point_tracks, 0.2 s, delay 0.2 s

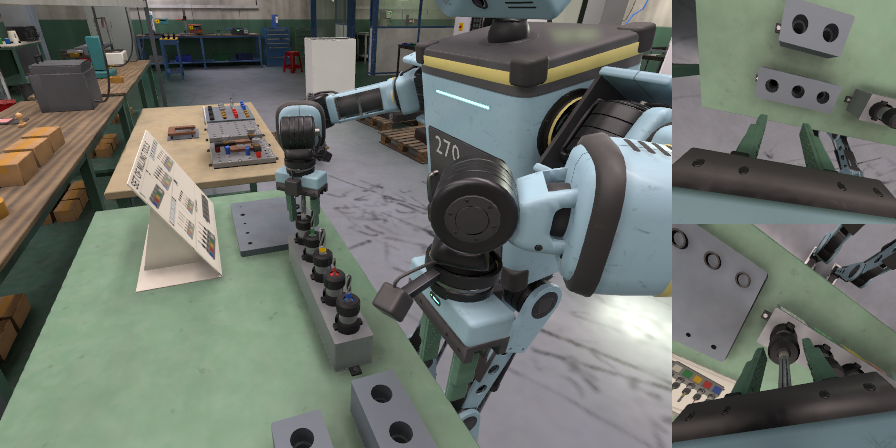R -77 -14 938, 2 87 49, 89 20 -40, 51. L 120 163 442, 0 88 48, -31 -46 83, 46. Base. Camera 1413, 1 -88 -48
0: (299.8, 170.3, 0.879)
1: (290.6, 214.3, 0.952)
2: (315.9, 220.2, 0.924)
10: (457.6, 282.0, 0.384)
11: (426.3, 346.2, 0.470)
12: (457.9, 391.3, 0.415)
base: (0.000, 0.000, 0.000)

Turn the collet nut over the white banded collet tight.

0: (300.1, 170.6, 0.878)
1: (289.1, 220.7, 0.925)
2: (316.4, 214.0, 0.951)
10: (457.7, 282.3, 0.385)
11: (426.4, 346.6, 0.470)
12: (457.9, 391.7, 0.414)
